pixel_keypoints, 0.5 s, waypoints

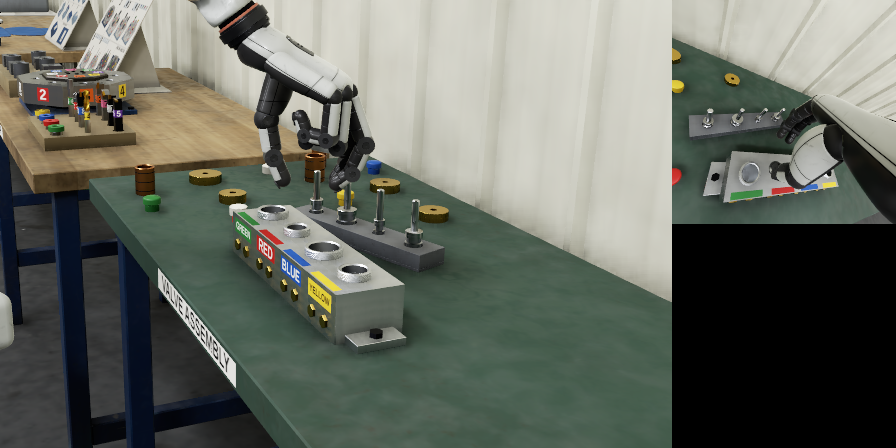R -34 -65 1171, -2 95 31, 100 2 2, 48, tips 21 32 176, 33 101 178, 9 101 178, -14 57 94, -30 55 85. Base. Camera 1275, 3 -95 -31

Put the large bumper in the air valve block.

R455256654433374650475376650t500500500i500500500m500500500r500500500l500501500 B500500500
